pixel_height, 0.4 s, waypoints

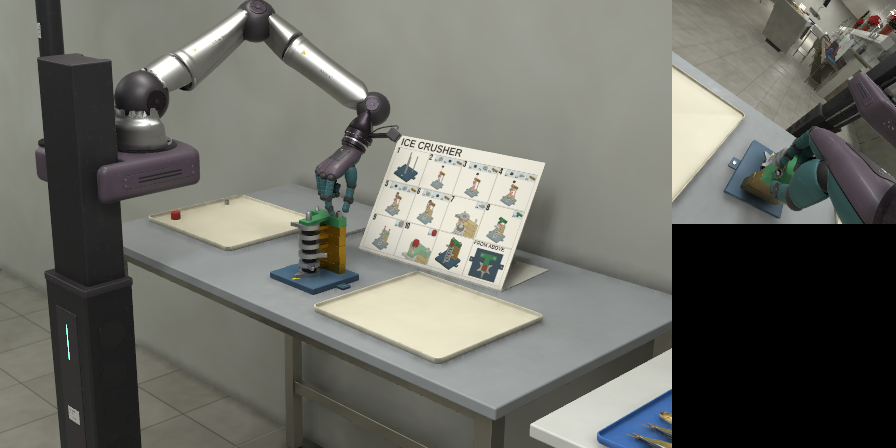R 5 646 2188, 0 100 1, -77 1 -64, 13, tips 15 27 125, 15 67 125, 6 44 70, -10 41 63, -22 40 57. Base. Camera 813, 0 30 95, 100 0 0

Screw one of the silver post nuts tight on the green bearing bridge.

R337207168499390500500t500500500i500500500m500500502r500500502l500499502 B500500500
